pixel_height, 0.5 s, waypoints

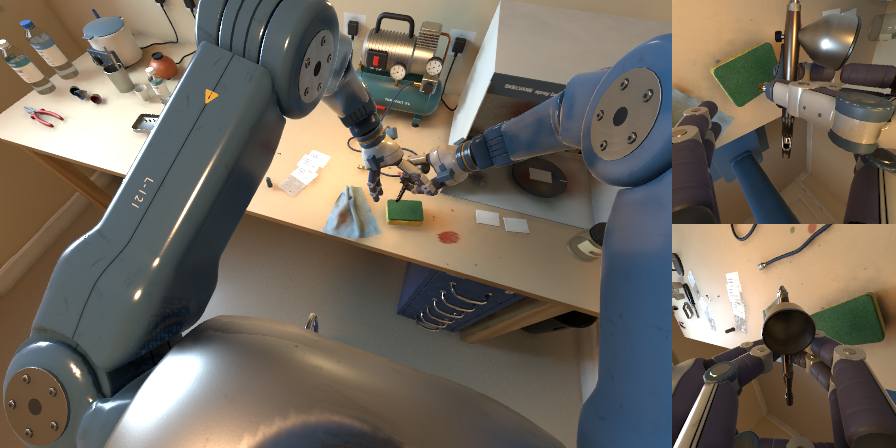R 170 537 439, -56 78 29, 67 63 -39, 1, tips 0 -8 144, 12 11 146, -12 11 146. L 153 542 405, 52 79 -32, 70 -61 -38, 126, tips 0 74 146, 12 -74 147, -12 -74 147. Camera 676, -1 86 51, 100 1 0

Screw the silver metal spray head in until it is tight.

R407179137510486496499t500532478i500473485m500472484 L387184158500500500479t500487500i500516499m500516499
